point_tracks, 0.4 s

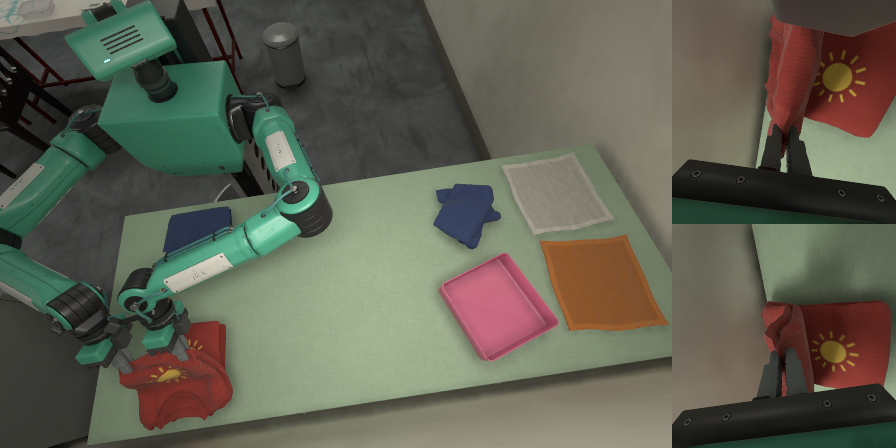R -499 341 720, 14 84 53, -10 -52 85, 6. L -366 311 722, 14 84 52, -10 -51 85, 7. Base. Camera 947, -6 -40 -91
0: (99.2, 332.6, 0.657)
1: (124.4, 369.9, 0.709)
2: (129.7, 359.9, 0.731)
10: (161.0, 318.4, 0.659)
11: (184.8, 347.2, 0.734)
12: (181.1, 357.0, 0.711)
base: (0.000, 0.000, 0.000)

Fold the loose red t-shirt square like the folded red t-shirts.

0: (77.8, 349.4, 0.598)
1: (108.4, 386.1, 0.656)
2: (114.1, 375.0, 0.676)
10: (145.3, 333.7, 0.601)
11: (173.5, 361.4, 0.679)
12: (169.5, 372.0, 0.658)
